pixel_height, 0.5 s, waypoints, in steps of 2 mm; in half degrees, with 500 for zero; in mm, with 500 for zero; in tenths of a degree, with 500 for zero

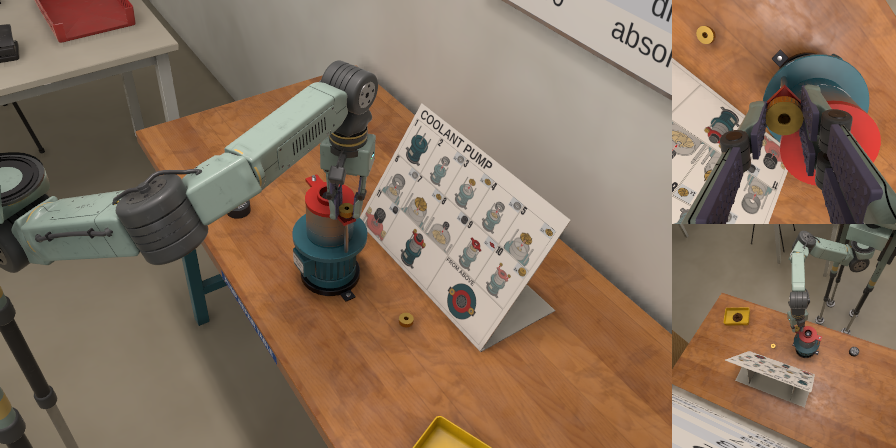R 20 824 934, 0 100 0, -97 0 26, 26. Base. Camera 1809, 0 68 73, 100 0 0

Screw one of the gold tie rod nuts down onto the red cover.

R346204494500497500515 B500500500
